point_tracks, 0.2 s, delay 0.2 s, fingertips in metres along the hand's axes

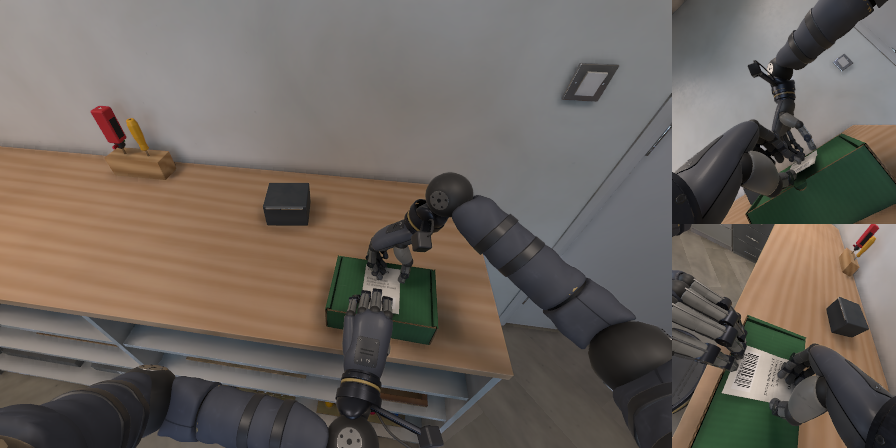R 115 107 636, 15 83 54, -88 -14 46, 30, tips 15 24 125, 21 69 126, 4 68 125, -13 72 122, -28 72 109. L 83 161 563, 19 -16 97, -11 98 18, 17, tips 15 -31 125, 21 -62 125, 4 -63 126, -12 -63 122, -27 -65 109. Base. Camera 618, 0 -71 -70
0: (386.2, 227.3, 0.571)
1: (401.2, 276.6, 0.624)
2: (378.3, 271.4, 0.647)
3 thumb: (0.015, 0.024, 0.125)
4 index: (0.021, 0.069, 0.126)
5 middle: (0.004, 0.068, 0.125)
6 ring: (-0.013, 0.072, 0.122)
7 little: (-0.028, 0.072, 0.109)
10: (375.8, 344.6, 0.447)
11: (378.3, 318.5, 0.566)
12: (381.1, 300.0, 0.560)
13 thumb: (0.015, -0.031, 0.125)
14 index: (0.021, -0.062, 0.125)
15 middle: (0.004, -0.063, 0.126)
16 ring: (-0.012, -0.063, 0.122)
17 little: (-0.027, -0.065, 0.109)
base: (0.000, 0.000, 0.000)

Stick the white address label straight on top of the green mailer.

0: (386.9, 230.2, 0.580)
1: (403.7, 279.4, 0.630)
2: (378.6, 273.9, 0.656)
3 thumb: (0.015, 0.024, 0.124)
5 middle: (0.003, 0.081, 0.129)
6 ring: (-0.012, 0.072, 0.123)
7 little: (-0.027, 0.072, 0.109)
10: (367.9, 350.5, 0.441)
11: (370.9, 330.9, 0.563)
12: (375.9, 296.3, 0.551)
13 thumb: (0.015, -0.014, 0.125)
14 index: (0.021, -0.079, 0.126)
15 middle: (0.004, -0.080, 0.126)
16 ring: (-0.012, -0.077, 0.122)
17 little: (-0.027, -0.080, 0.109)
